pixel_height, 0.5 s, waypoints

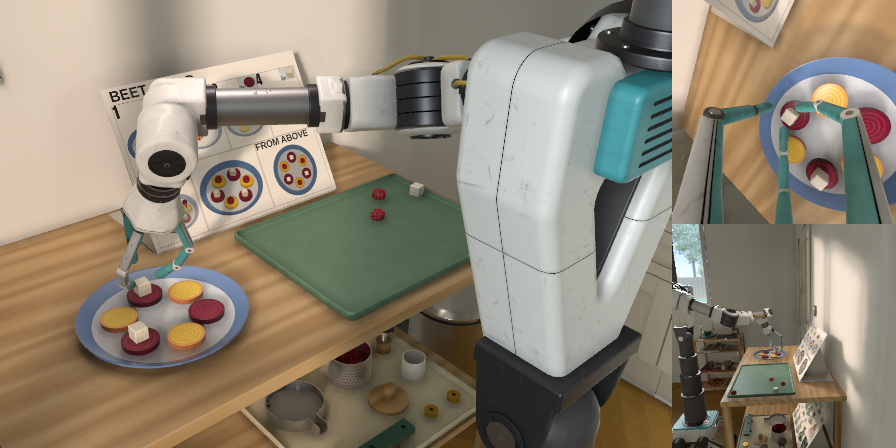R -293 632 958, -29 90 33, 58 44 -68, 40, tips 0 -26 200, 23 13 199, -23 13 199. Base. Camera 686, 1 49 87, 100 -2 0

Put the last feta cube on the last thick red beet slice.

R242217089502545500501t500500500i500500500m499500500 B500500500
